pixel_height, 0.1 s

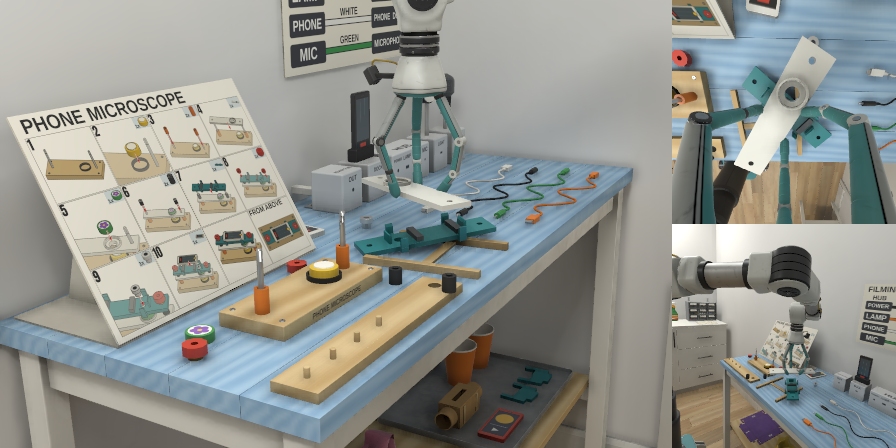R 121 315 1279, 0 100 0, 87 0 48, 61, tips 0 -42 199, 30 18 199, -29 18 199. Base. Camera 412, -1 28 96, 100 3 0

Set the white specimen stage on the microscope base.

R394187112499532500485t500515498i497490499m504488498 B500500500
